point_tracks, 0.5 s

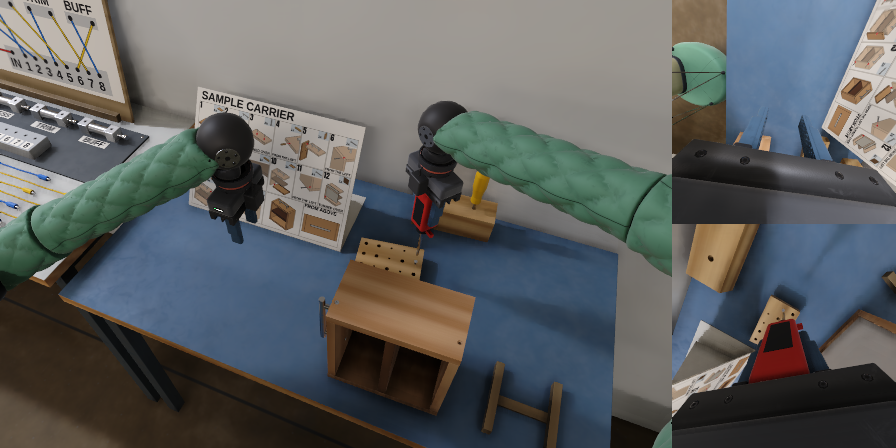R 179 -24 966, -1 65 76, 47 67 -57, 42. L -173 5 913, 0 64 76, 38 -71 60, 44. Base. Camera 931, 0 -65 -76
0: (434.8, 166.1, 0.875)
1: (416.1, 200.7, 0.984)
2: (433.9, 221.1, 0.948)
10: (233.4, 180.6, 0.821)
11: (251.6, 214.1, 0.932)
12: (234.9, 238.2, 0.894)
base: (0.000, 0.000, 0.000)

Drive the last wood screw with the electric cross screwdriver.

0: (435.0, 165.2, 0.875)
1: (417.6, 201.5, 0.981)
2: (432.5, 218.6, 0.951)
10: (233.9, 180.5, 0.822)
11: (251.9, 214.1, 0.933)
12: (235.2, 238.1, 0.895)
